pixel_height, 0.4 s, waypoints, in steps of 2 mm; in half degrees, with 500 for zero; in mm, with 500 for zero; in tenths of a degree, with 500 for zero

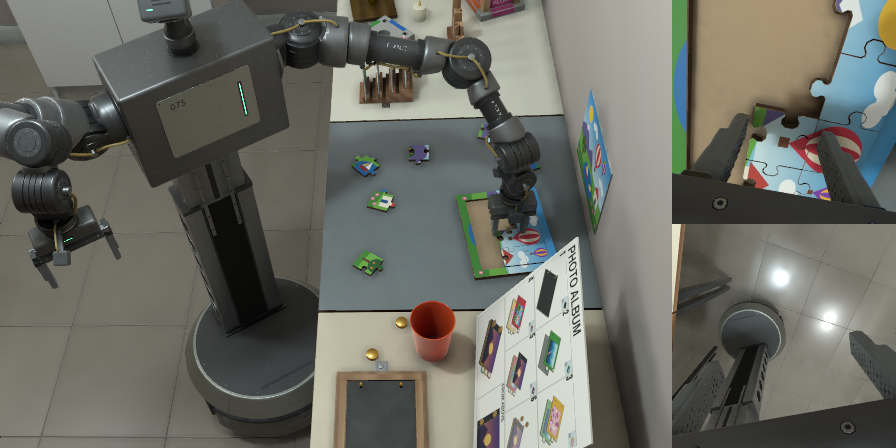R -551 1139 840, 0 100 0, -87 0 -49, 110. L 311 1629 1254, 0 100 -1, 100 0 7, 61. Base. Camera 2557, -6 78 62, 100 8 0

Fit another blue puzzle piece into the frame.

R083265709 L505201471500550500506 B500500500
